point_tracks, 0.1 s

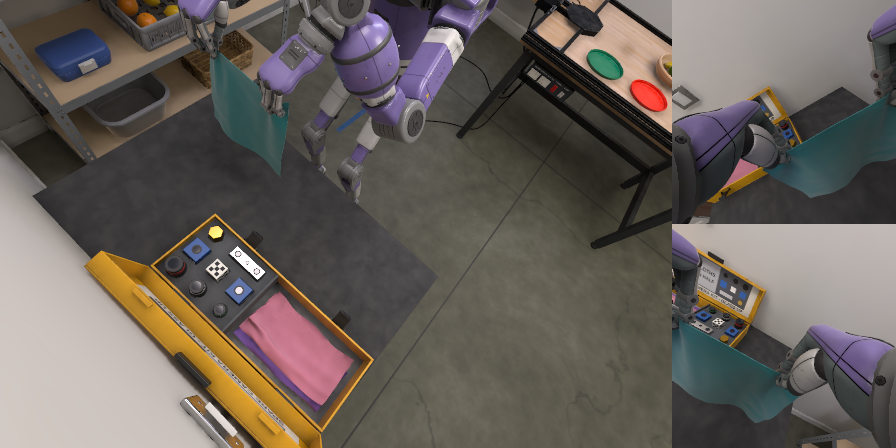R -246 -348 697, -16 49 85, -64 61 -47, 0, tips 15 44 123, 22 51 126, 2 46 125, -13 47 122. L -124 -237 677, -31 35 88, 63 -62 47, 0, tips 13 -45 124, 22 -50 126, 3 -51 127, -13 -47 122. Base. Camera 1663, 21 -40 -89
0: (201.6, -16.4, 0.595)
1: (215.6, 46.7, 0.702)
2: (207.5, 50.4, 0.693)
3: (0.015, 0.044, 0.123)
4: (0.022, 0.051, 0.126)
5: (0.002, 0.046, 0.125)
6: (-0.013, 0.047, 0.122)
10: (281.4, 52.0, 0.571)
11: (274.4, 98.4, 0.681)
12: (267.0, 103.1, 0.672)
13: (0.013, -0.045, 0.124)
14: (0.022, -0.050, 0.126)
15: (0.003, -0.051, 0.127)
16: (-0.013, -0.047, 0.122)
base: (0.000, 0.000, 0.000)

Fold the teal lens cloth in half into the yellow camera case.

0: (201.3, -16.1, 0.595)
1: (215.4, 46.9, 0.702)
2: (207.4, 50.7, 0.693)
3: (0.020, 0.072, 0.108)
4: (0.019, 0.029, 0.116)
5: (0.005, 0.037, 0.120)
10: (281.5, 52.6, 0.571)
11: (274.5, 98.9, 0.681)
12: (267.0, 103.6, 0.672)
13: (0.019, -0.076, 0.107)
14: (0.018, -0.029, 0.115)
15: (0.005, -0.038, 0.120)
16: (-0.013, -0.046, 0.122)
base: (0.013, 0.029, 0.000)
